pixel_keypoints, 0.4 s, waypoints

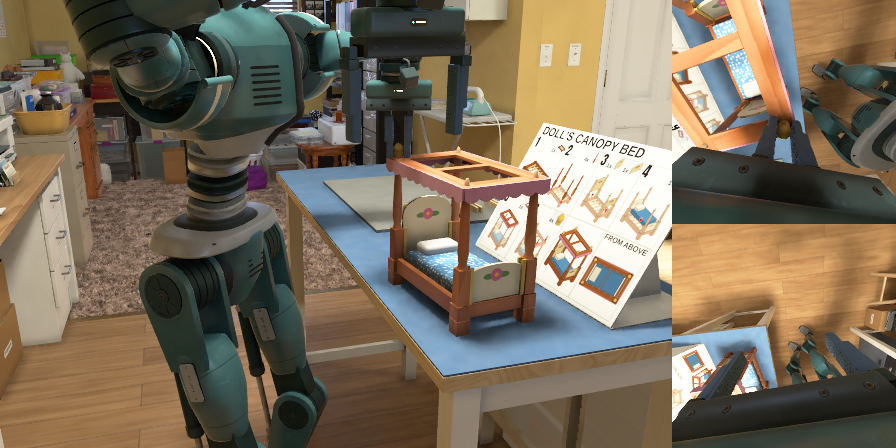R 75 -105 664, 1 95 30, -93 12 -34, 110. L 111 -130 1094, 2 95 30, -99 -2 14, 19. Base. Camera 462, -1 -95 -30

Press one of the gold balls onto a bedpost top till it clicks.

R571179499621349500514361500 L563292502556395501567395504 B500500500
